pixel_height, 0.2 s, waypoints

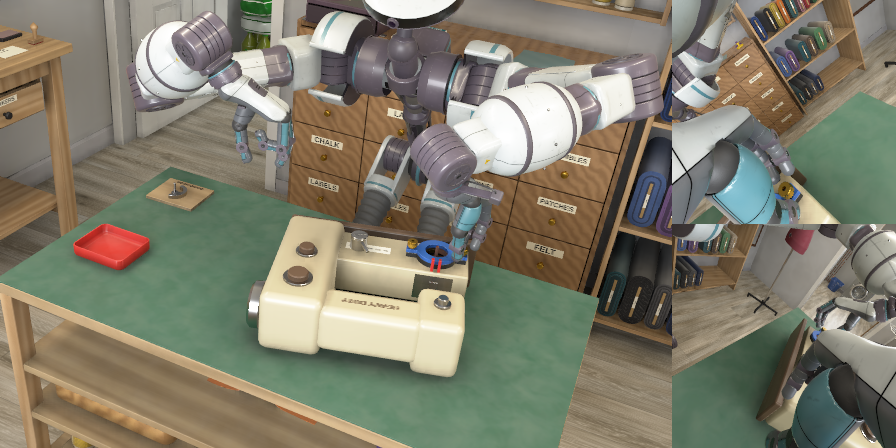R -87 662 1337, 0 100 0, 99 0 -15, 26, tips 21 26 153, 22 90 154, 9 54 93. L 298 736 1180, 2 100 2, -54 3 -84, 30, tips 21 -33 153, 33 -83 154, 9 -83 154. Base. Camera 874, 4 52 86, 100 -8 0

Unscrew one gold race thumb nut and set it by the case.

R263155212500500500501t500500500i500499500m500500501 L464244138500500500491t500494500i500504500m500505500 B500500500
